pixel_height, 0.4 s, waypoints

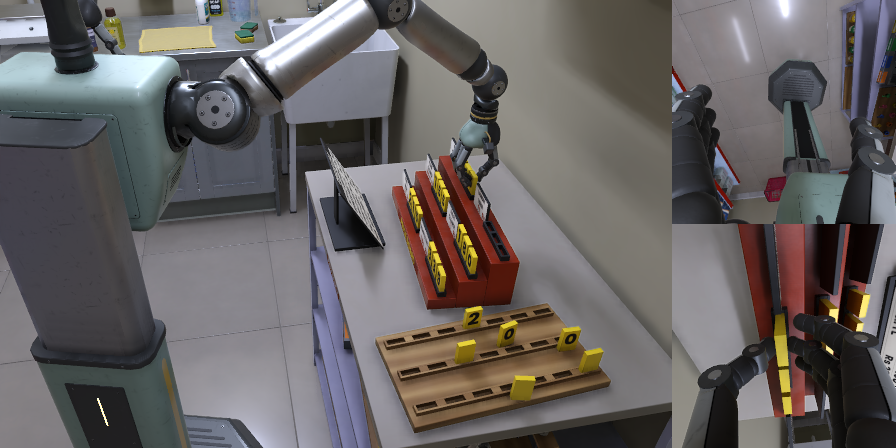R 327 712 1218, -3 100 0, -100 -3 -9, 6, tips 0 -15 145, 23 18 147, 0 9 147, -23 18 147. L -554 456 1289, 0 100 0, 100 0 -9, 126, tips 0 76 145, 23 -74 147, 0 -74 147, -23 -74 147. Base. Camera 890, 0 57 82, 100 0 0

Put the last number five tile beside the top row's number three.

R472176173500500500494t500505498i500501500m500492496r500501500 L090062433500500500500
